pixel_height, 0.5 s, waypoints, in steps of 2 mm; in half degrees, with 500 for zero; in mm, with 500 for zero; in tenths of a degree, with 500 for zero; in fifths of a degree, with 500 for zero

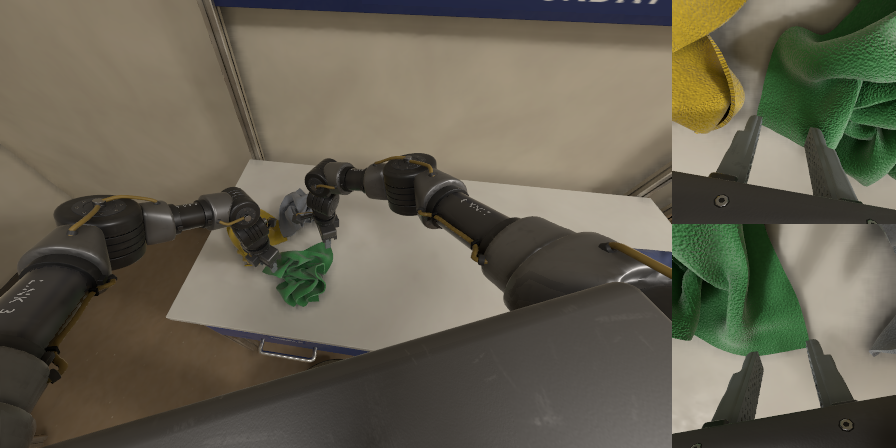R -37 727 453, 0 100 0, -32 0 95, 40. L -223 727 354, -1 100 0, 85 1 -53, 40. Base. Head -14 54. Camera 1604, 0 81 58, 100 0 0

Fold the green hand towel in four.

R325243423500499500500 L270267422500490499500 B500500500 E500500
